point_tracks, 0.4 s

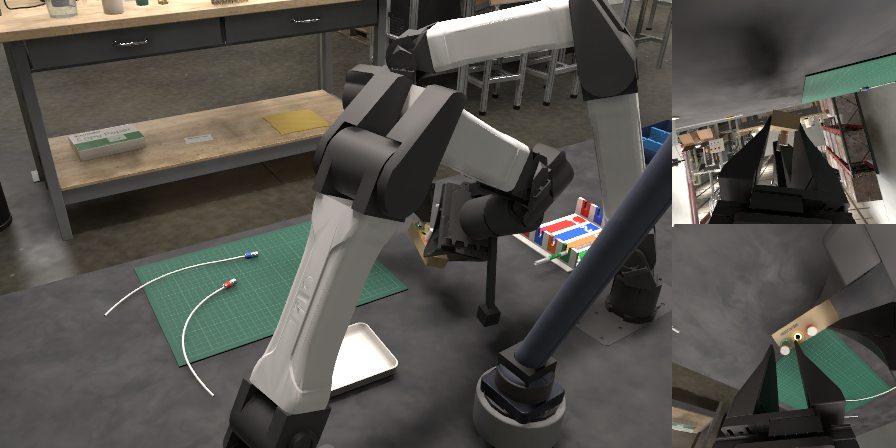R 142 -20 996, -4 88 47, -14 46 -88, 27. L 153 46 955, -39 11 91, -91 -20 -37, 31. Camera 581, -1 -86 -51
0: (434.3, 137.6, 0.940)
1: (425.9, 203.6, 1.017)
2: (425.4, 216.8, 0.976)
10: (485.8, 247.8, 0.846)
11: (422.4, 250.7, 0.946)
12: (451.4, 256.9, 0.964)

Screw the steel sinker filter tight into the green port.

0: (433.5, 136.9, 0.940)
1: (425.2, 205.7, 1.009)
2: (422.7, 215.0, 0.978)
10: (485.8, 247.8, 0.846)
11: (425.3, 251.3, 0.947)
12: (448.7, 256.3, 0.963)
